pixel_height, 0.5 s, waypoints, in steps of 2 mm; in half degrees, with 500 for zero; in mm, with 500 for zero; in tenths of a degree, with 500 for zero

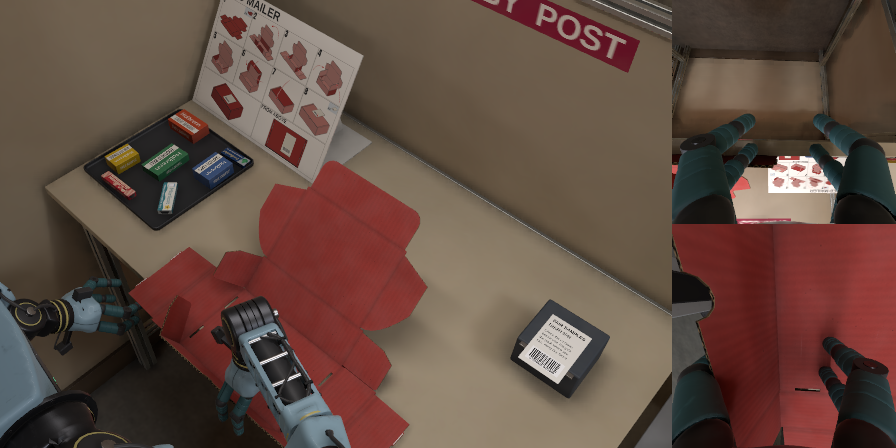R -139 1097 556, -5 100 -5, 68 7 73, 86, tips 19 -54 132, 19 49 133, -19 48 133, -19 -52 133. L -416 1142 789, 55 58 60, -74 1 67, 59, tips 19 38 131, 19 -38 131, -19 -38 131, -19 37 131. Base. Camera 1919, 0 76 65, 100 0 0

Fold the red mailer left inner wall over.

R259398407498500501499t500502501i500500500m500500500r500503501 L120278436450506502511t500505500i500494500m500492500r500506500 B500500500
